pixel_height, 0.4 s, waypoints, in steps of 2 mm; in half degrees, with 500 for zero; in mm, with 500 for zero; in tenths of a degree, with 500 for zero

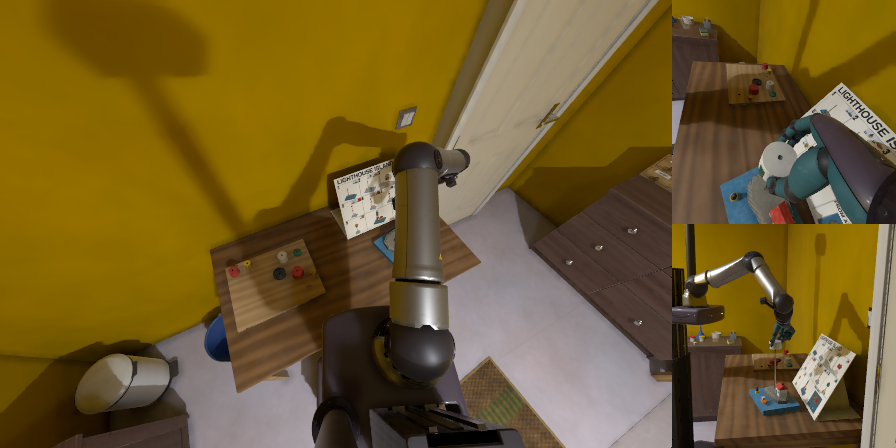R 266 690 526, -8 92 -38, -98 -1 20, 47, tips 16 15 124, 24 77 126, 7 77 125, -10 43 56, -22 42 51. Base. Camera 1751, 0 83 56, 100 0 0

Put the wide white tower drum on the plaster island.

R404212525499501500485t501520497i499490499m500490497r500500501l500500500
